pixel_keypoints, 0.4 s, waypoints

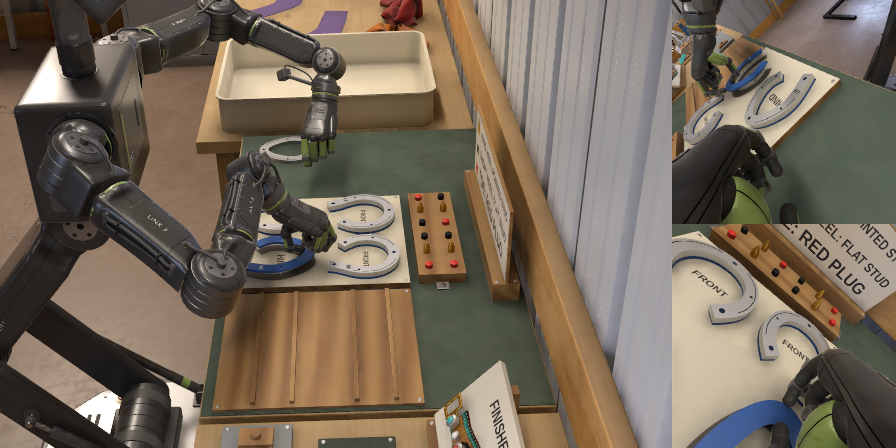R -50 59 1869, 3 85 53, 100 -3 0, 8, tips 17 30 107, 18 62 108, 6 45 63, -10 42 56, -22 41 51. L -52 -138 2144, 0 85 53, 21 -51 83, 16, tips 17 -25 106, 17 -69 108, 6 -44 74, -10 -40 66, -21 -39 59. Base. Camera 1076, -4 -84 -54

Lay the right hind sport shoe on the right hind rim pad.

R471465500468544500479543500t500506497i501494497m500500500r500500500l500500500 L457323518465389517453400518t500500499i500500500m500500499r500500500l500500500 B500500500
